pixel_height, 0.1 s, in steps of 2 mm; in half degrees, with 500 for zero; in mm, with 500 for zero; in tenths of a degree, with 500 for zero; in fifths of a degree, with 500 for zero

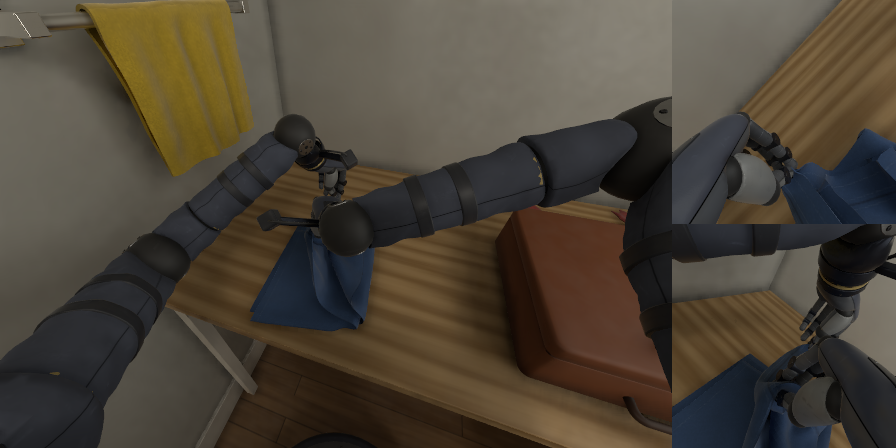R -40 384 381, -19 95 24, -2 -24 97, 0, tips 15 48 121, 22 58 127, 3 55 125, -12 49 122, -28 50 109. L -4 383 514, 1 100 1, -52 2 -85, 0, tips 14 -47 121, 22 -54 126, 5 -55 125, -13 -49 122, -28 -51 110. Base. Head 6 43. Camera 1298, 0 68 73, 100 0 0

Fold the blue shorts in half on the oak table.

R325229465498502498500t506532479i496471486m502489494r500501500l500501500 L341191466501502500500t507468479i497524488m499511495r500500500l500499500 B500500500
